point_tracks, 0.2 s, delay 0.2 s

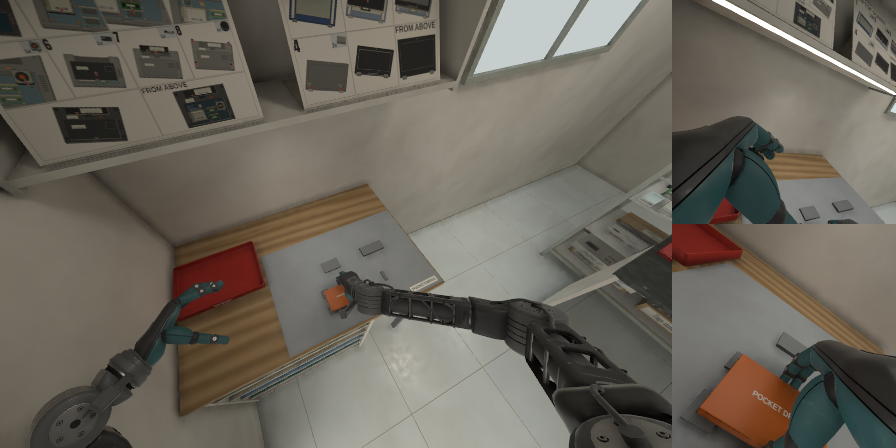R 38 251 824, -1 60 80, -40 -73 55, 71, tips 15 4 124, 24 89 125, 7 90 125, -10 43 56. L -248 186 478, 76 4 65, 35 82 -46, 96, tips 15 12 123, 21 -106 124, 4 -106 125, -13 -107 122. Base. Camera 833, 0 -60 -80
0: (346.9, 277.9, 0.728)
1: (350.8, 302.7, 0.799)
2: (340.2, 280.4, 0.849)
3: (0.015, 0.004, 0.124)
4: (0.024, 0.089, 0.125)
5: (0.007, 0.090, 0.125)
6: (-0.010, 0.043, 0.056)
10: (145.0, 324.3, 0.400)
11: (221.7, 339.0, 0.451)
12: (216.0, 284.6, 0.504)
13: (0.015, 0.012, 0.123)
14: (0.021, -0.106, 0.124)
15: (0.004, -0.106, 0.125)
16: (-0.013, -0.107, 0.122)
base: (0.000, 0.000, 0.000)

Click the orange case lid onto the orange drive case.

0: (346.8, 278.3, 0.730)
1: (349.8, 301.0, 0.805)
2: (341.0, 282.4, 0.847)
3: (0.017, 0.036, 0.121)
4: (0.023, 0.075, 0.125)
5: (0.006, 0.075, 0.123)
10: (145.0, 324.4, 0.400)
11: (221.8, 339.1, 0.451)
12: (216.0, 284.6, 0.505)
